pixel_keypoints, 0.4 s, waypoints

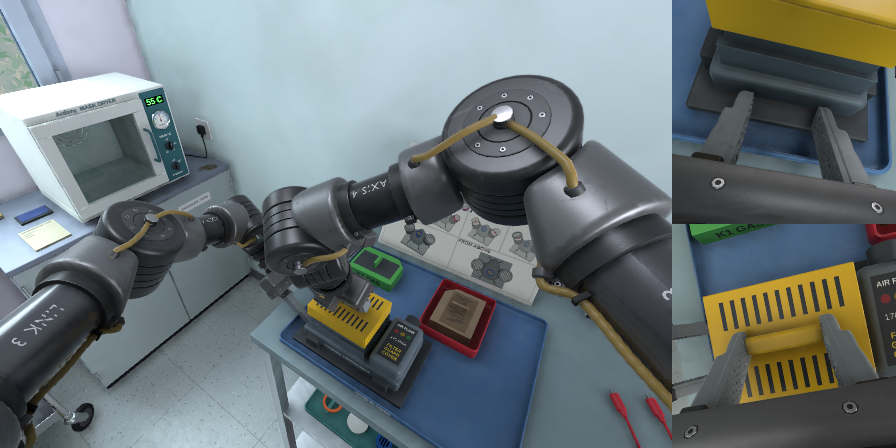R 27 140 633, 26 45 85, 82 36 -44, 57. L -48 183 732, 64 77 4, -57 50 -65, 49. Base. Camera 1479, 0 -79 -61

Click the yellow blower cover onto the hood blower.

R493585511497600506526624512 L443564505468641507487610506
